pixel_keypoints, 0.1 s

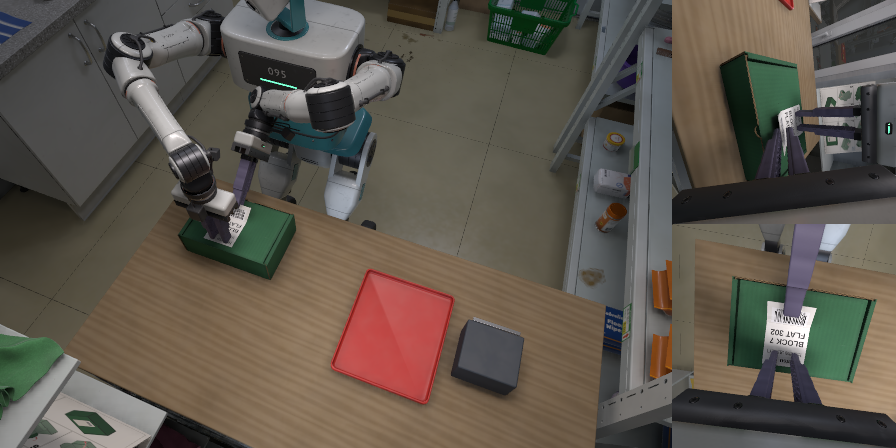R -278 26 1076, 1 55 84, 93 29 -20, 24. L -245 -53 1116, -29 96 6, -21 0 -98, 10. Base. Camera 1004, -1 -54 -84

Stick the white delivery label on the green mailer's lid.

R372475506375512507393522505 L414396498398466497404466503
